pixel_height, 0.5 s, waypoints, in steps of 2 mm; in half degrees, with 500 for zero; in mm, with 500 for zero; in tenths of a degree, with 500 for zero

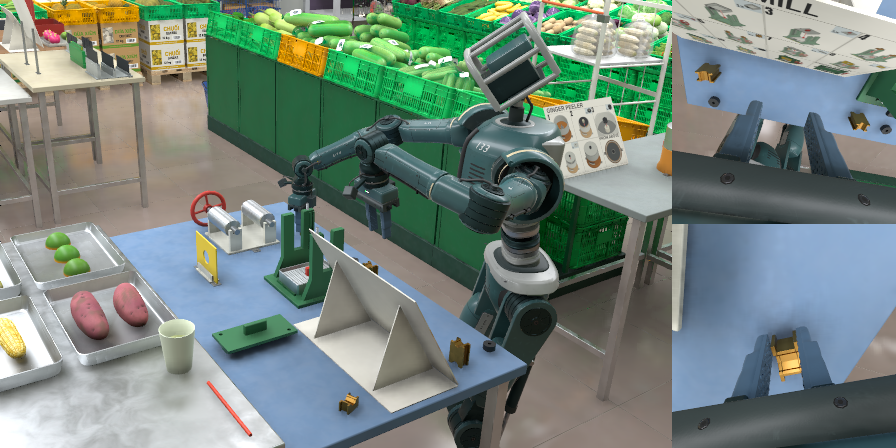R -82 984 2230, 0 100 0, 42 0 91, 25. L 124 700 1586, 14 99 9, -55 0 84, 42. Base. Camera 1861, 1 40 92, 100 -3 0

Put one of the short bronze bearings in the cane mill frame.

R301219451500500500476 L378228580500500500500 B499500500
